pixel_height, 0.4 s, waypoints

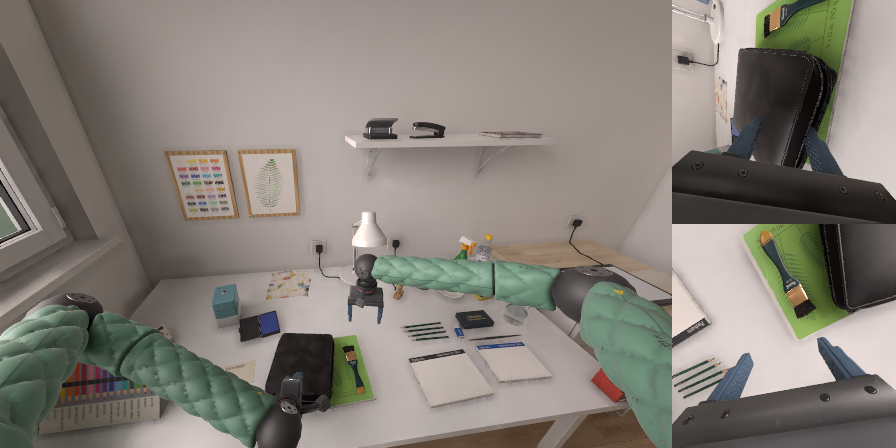R 101 666 611, -1 100 -9, -99 0 10, 90. L -107 715 402, 2 67 74, -2 74 -67, 58. Base. Camera 790, 0 43 90, 100 0 0

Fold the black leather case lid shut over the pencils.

R364317124500500500500 L297392068501500501499 B500500500
